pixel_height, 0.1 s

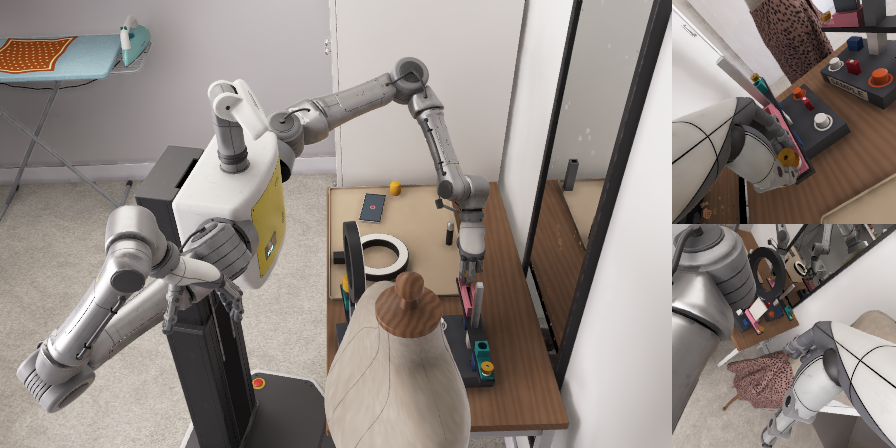R -281 945 844, -8 97 -21, 88 17 45, 104, tips 9 -10 133, 25 112 135, 7 113 135, -11 113 131. L 303 1361 1353, 1 100 -2, 2 2 100, 24, tips 15 -30 135, 26 -70 136, 7 -71 135, -11 -43 71. Base. Camera 1515, -2 65 76, 100 4 0

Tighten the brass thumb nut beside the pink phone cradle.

R199316570t500500500i500500500m500500500r500500500 L464272153500518500497t500498499i499504499m500501499r500500500 B500500500
